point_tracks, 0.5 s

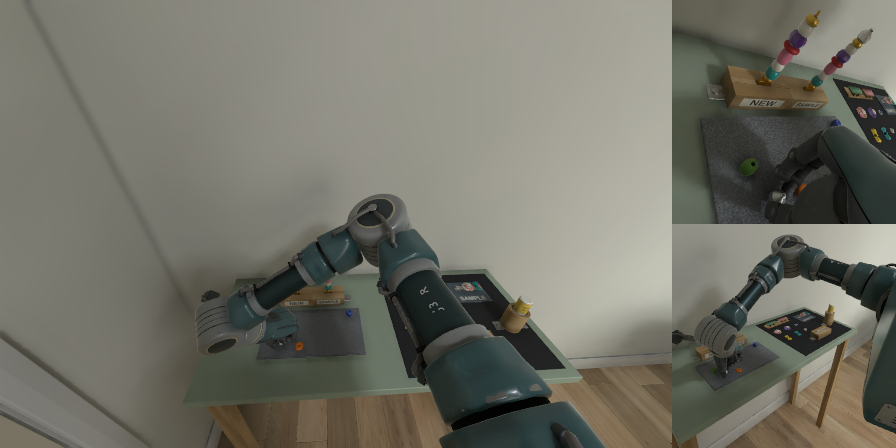R -140 291 561, 0 85 53, 67 -40 63, 8, tips 16 34 125, 24 56 126, 7 57 126, -9 40 59, -21 40 53. Base. Camera 573, 0 -85 -53
0: (271.6, 308.3, 0.498)
1: (274.4, 343.4, 0.552)
2: (283.6, 335.3, 0.570)
3: (0.016, 0.034, 0.125)
4: (0.024, 0.056, 0.126)
5: (0.007, 0.057, 0.126)
6: (-0.009, 0.040, 0.059)
7: (-0.021, 0.040, 0.053)
base: (0.000, 0.000, 0.000)

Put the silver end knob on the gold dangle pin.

0: (275.6, 265.2, 0.500)
1: (279.3, 303.4, 0.557)
2: (285.8, 298.5, 0.569)
3: (0.016, 0.043, 0.122)
4: (0.023, 0.053, 0.125)
5: (0.006, 0.052, 0.124)
6: (-0.010, 0.041, 0.058)
